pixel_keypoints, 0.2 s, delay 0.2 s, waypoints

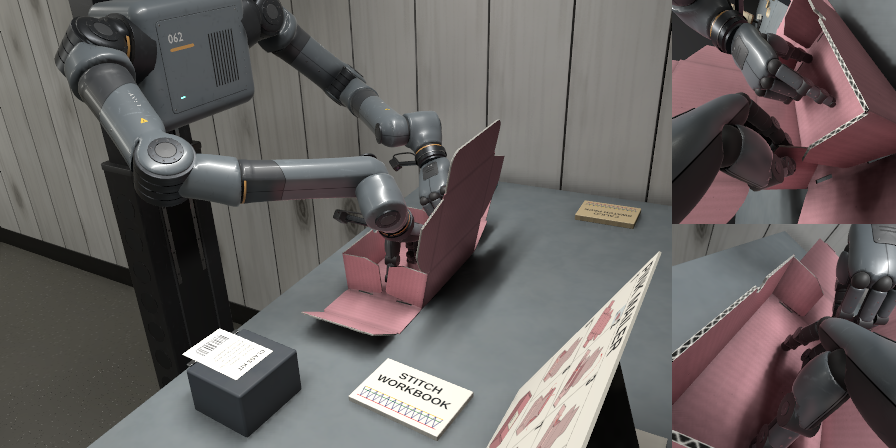R 137 92 1213, 10 89 44, 54 -42 73, 73, tips 17 -16 120, 29 104 124, 6 44 75, -13 40 67. L 230 6 1267, 49 86 14, 31 -33 89, 0, tips 17 -41 122, 24 -55 124, 6 -56 124, -13 -55 121. Base. Camera 627, -8 -90 -43

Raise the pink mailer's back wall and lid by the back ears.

R565479494565567516570560472t502556501i496451499m500500497r500500497 L586430501613504504612510499t505486495i499510496m500502499r500504498 B500500500
